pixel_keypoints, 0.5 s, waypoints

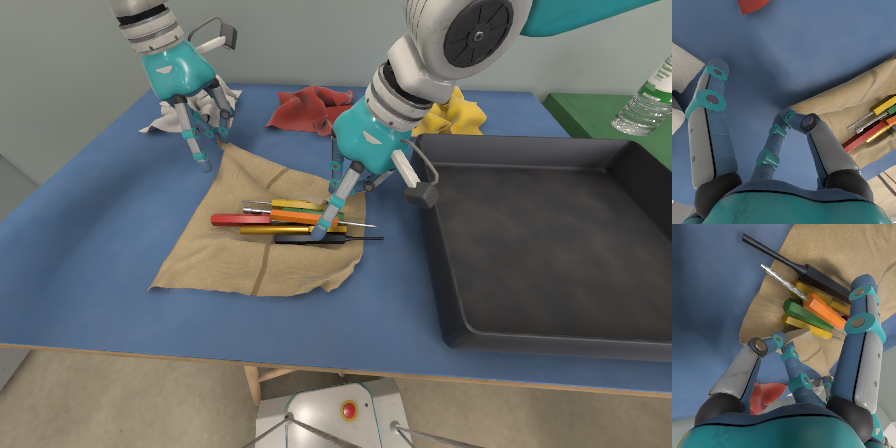R 4 -50 349, -39 48 79, -87 -47 -14, 0, tips 0 -6 125, 84 0 118, 0 3 127, -84 0 118. L -187 -141 409, 20 61 77, 98 -15 -14, 0, tips 0 5 125, 75 0 122, 0 -3 127, -76 0 122. Base. Head -9 52. Camera 278, 0 -62 -79

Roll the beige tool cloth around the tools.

R551328492t500519488i491500504m500473483r507500504 L330242500t500482489i500500500m500528483r500500500 B500500500
